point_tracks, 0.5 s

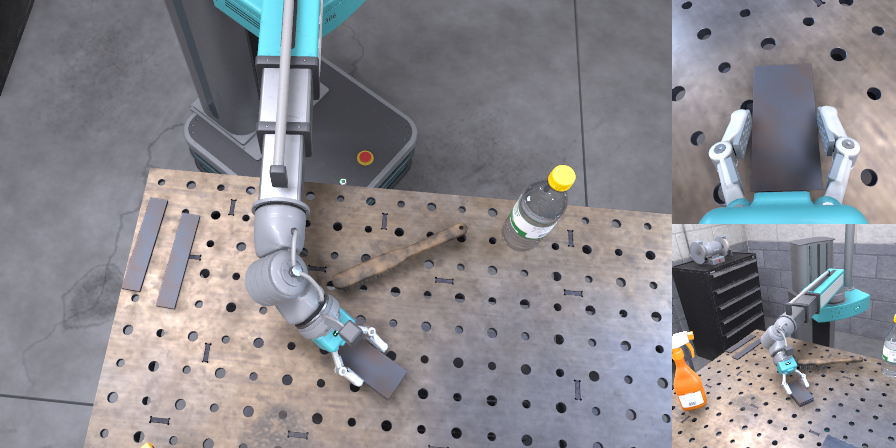R 48 205 926, 67 67 33, -59 74 -31, 50. Camera 956, 0 -38 -92
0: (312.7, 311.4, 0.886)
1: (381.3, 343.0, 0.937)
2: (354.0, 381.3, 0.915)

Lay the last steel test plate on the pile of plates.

0: (312.7, 311.2, 0.886)
1: (385.2, 337.4, 0.939)
2: (350.0, 386.7, 0.912)
